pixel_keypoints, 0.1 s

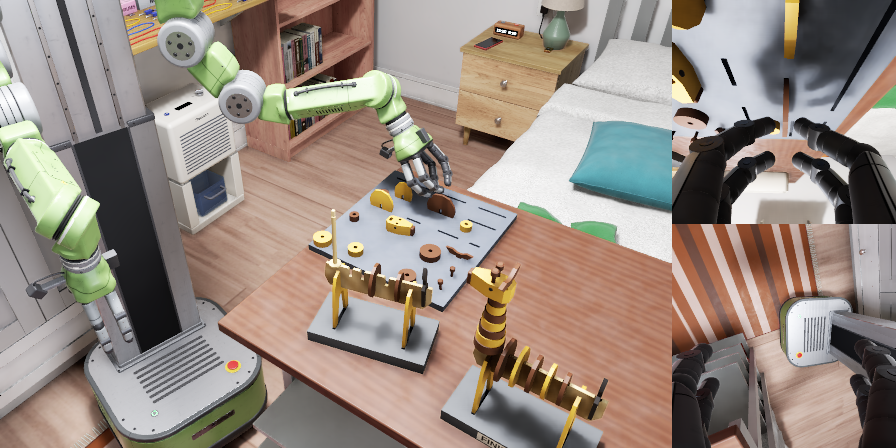R -423 155 1054, -12 66 74, -62 -63 47, 126, tips 18 -74 147, 18 74 147, -18 74 147, -18 -74 147. L 230 -85 1344, 54 83 16, 59 -51 63, 16, tips 18 16 147, 18 -16 146, -18 -16 146, -18 16 146. Base. Camera 855, -3 -79 -62

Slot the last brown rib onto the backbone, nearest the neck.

R251568500282672500247587500t500500500i500500500m500500500r500500501 L571374501i500500500m500500500r500500500 B500500500
